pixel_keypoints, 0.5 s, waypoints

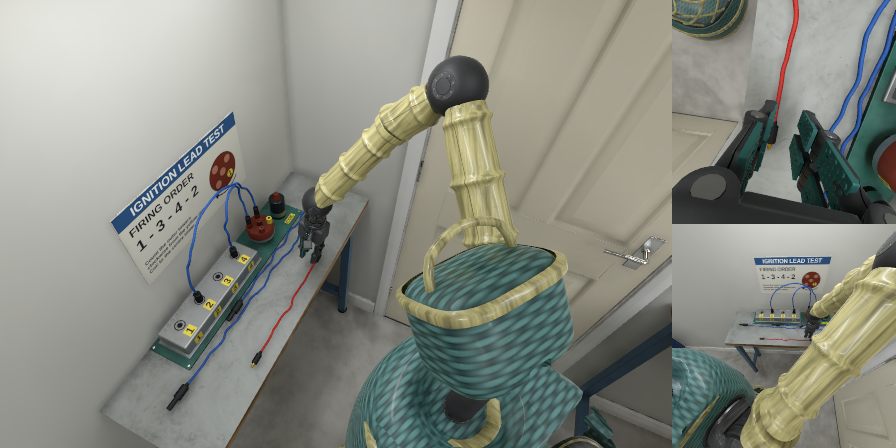R -80 89 1289, -13 65 75, -86 -45 24, 26. Base. Camera 1129, 3 -65 -76

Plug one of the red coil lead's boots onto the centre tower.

R478519552485556550473549550 B500500500
